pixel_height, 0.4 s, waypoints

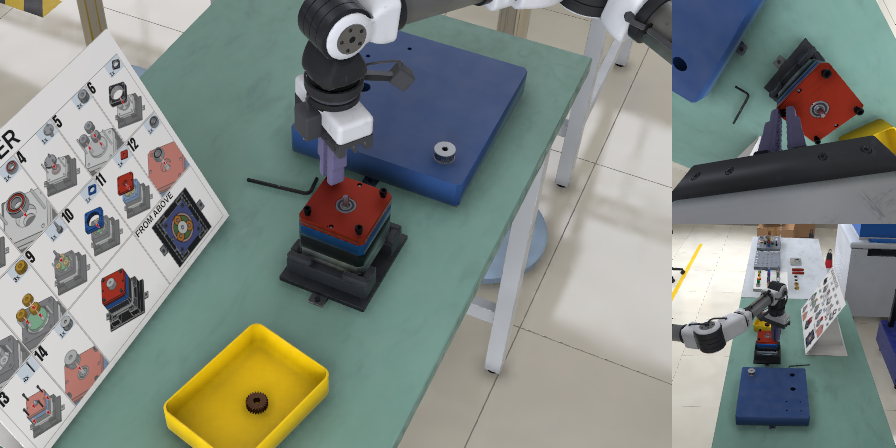R 1 906 933, -1 100 -1, 49 0 -87, 9. Camera 1024, 0 73 68, 100 -1 0

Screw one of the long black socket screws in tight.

R333168118499604499492
